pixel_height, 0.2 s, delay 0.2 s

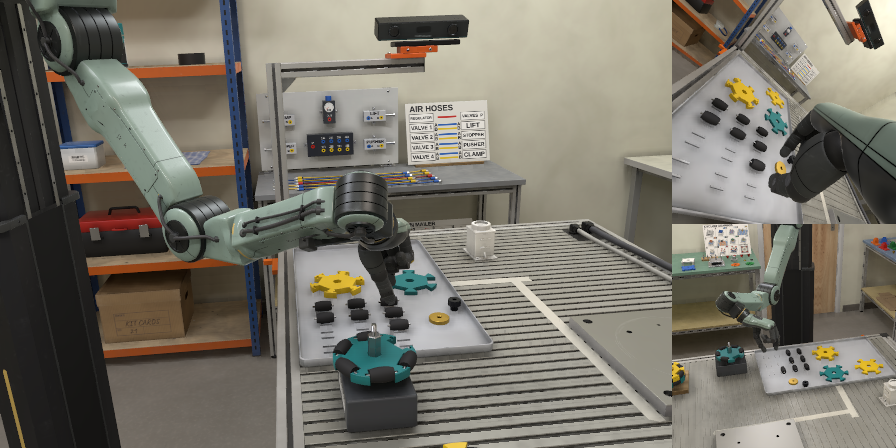R 78 398 889, 23 96 18, 15 -22 96, 16, tips 19 31 149, 20 82 151, 8 52 89, -14 48 80. Base. Camera 517, -1 30 95, 100 4 0

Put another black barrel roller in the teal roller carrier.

R397303059476475488501t500500500i500500500m500500500r500500500 B500500500
